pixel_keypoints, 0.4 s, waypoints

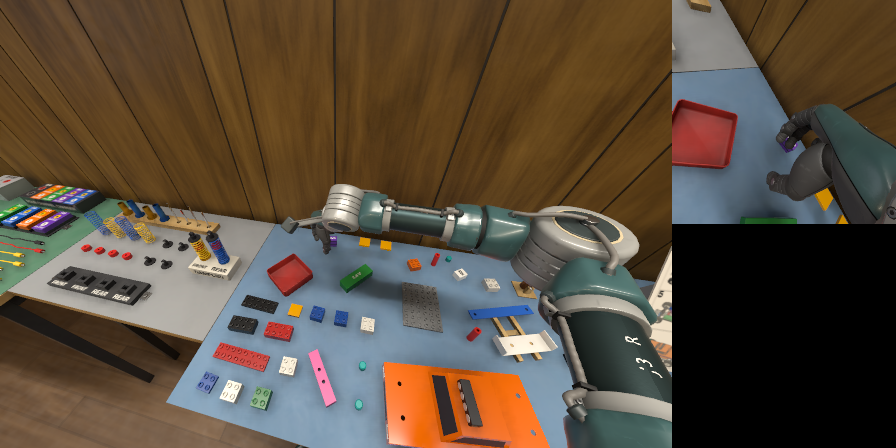R -37 52 613, 0 73 68, -35 -64 69, 38, tips 15 20 124, 24 74 125, 6 73 125, -10 41 66, -21 39 59. Base. Camera 1394, 0 -74 -67

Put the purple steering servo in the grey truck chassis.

R480469621483525608482510592t502512498i500493499m500493499r500500498l500500499 B500500500
